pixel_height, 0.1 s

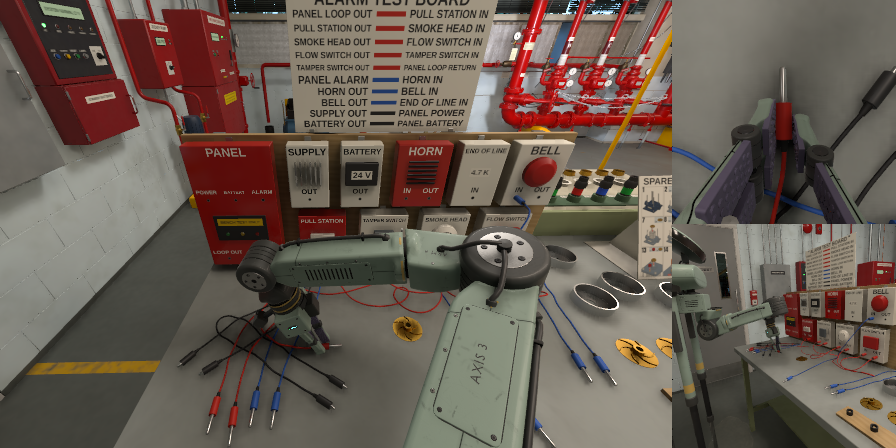R -39 543 376, 36 93 4, 8 1 -100, 13. Base. Camera 567, 0 53 85, 100 0 0

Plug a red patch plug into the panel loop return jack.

R318336042499499500487 B500500500
